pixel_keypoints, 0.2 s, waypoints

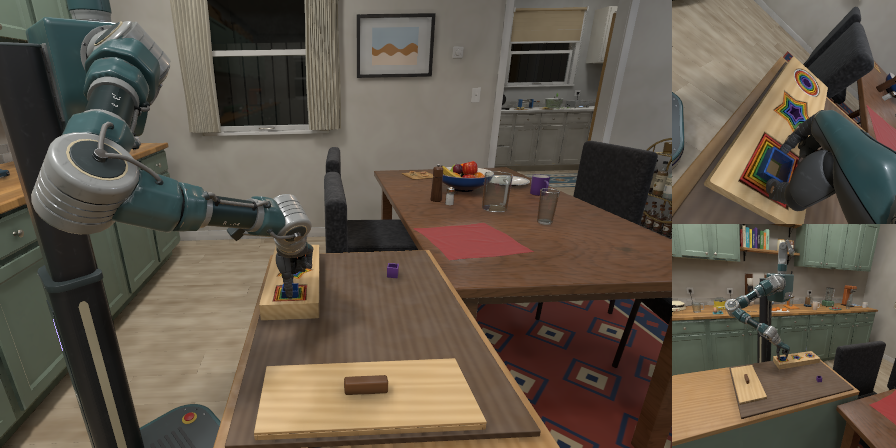R -104 140 870, 3 94 34, -6 -34 94, 22, tips 15 21 124, 15 72 126, 7 44 63, -10 41 56, -22 42 51. Base. Camera 492, -2 -94 -34

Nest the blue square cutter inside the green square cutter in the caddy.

R449512498453593494455578501t500499500i500501500m500500500r500500500l500500500 B500500500
